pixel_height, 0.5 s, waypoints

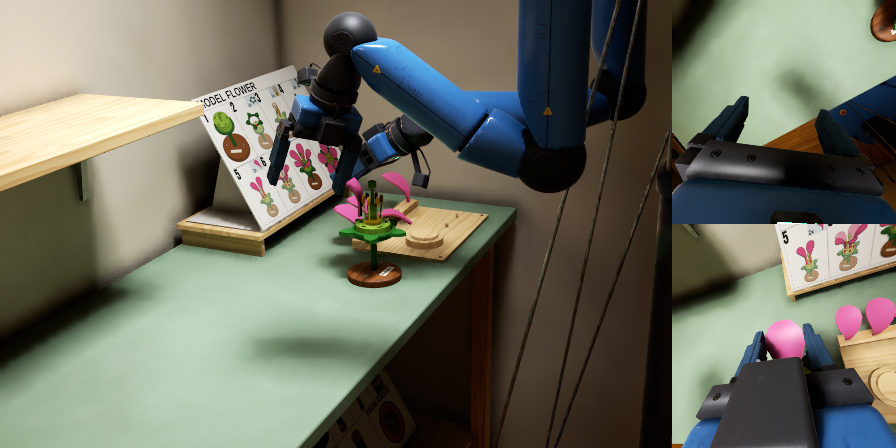R 0 479 1598, -76 58 29, 45 14 88, 53. L -59 387 1278, -32 94 11, 91 28 30, 94. Base. Camera 665, -1 34 94, 100 4 0

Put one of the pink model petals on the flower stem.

R345180176501501500490 B500500500
